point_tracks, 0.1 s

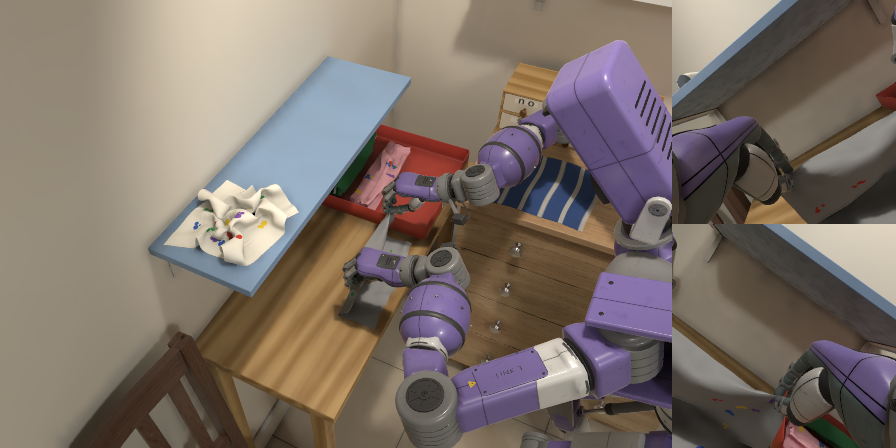R 131 -32 1426, -39 49 78, -84 -54 -8, 0, tips 17 46 122, 22 59 126, 4 56 124, -13 53 122. L 49 114 1297, -38 48 79, 84 54 8, 0, tips 16 -44 122, 20 -58 125, 4 -55 123, -12 -53 122. Base. Camera 1168, -4 -68 -73
0: (417.6, 180.8, 1.332)
1: (395.4, 211.2, 1.427)
2: (388.2, 206.5, 1.425)
3: (0.017, 0.046, 0.122)
4: (0.022, 0.059, 0.126)
5: (0.004, 0.056, 0.124)
6: (-0.013, 0.053, 0.122)
10: (384.0, 252.2, 1.202)
11: (362.4, 280.2, 1.298)
12: (354.4, 275.1, 1.296)
13: (0.016, -0.044, 0.122)
14: (0.020, -0.058, 0.125)
15: (0.004, -0.055, 0.123)
16: (-0.012, -0.053, 0.122)
base: (0.000, 0.000, 0.000)

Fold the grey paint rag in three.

0: (426.4, 184.7, 1.330)
1: (403.7, 215.0, 1.424)
2: (396.4, 210.3, 1.423)
3: (0.018, 0.060, 0.115)
4: (0.020, 0.046, 0.120)
5: (0.004, 0.052, 0.122)
6: (-0.013, 0.054, 0.122)
10: (393.7, 257.0, 1.201)
11: (371.4, 284.8, 1.296)
12: (363.4, 279.7, 1.294)
13: (0.018, -0.057, 0.116)
14: (0.020, -0.044, 0.120)
15: (0.004, -0.052, 0.122)
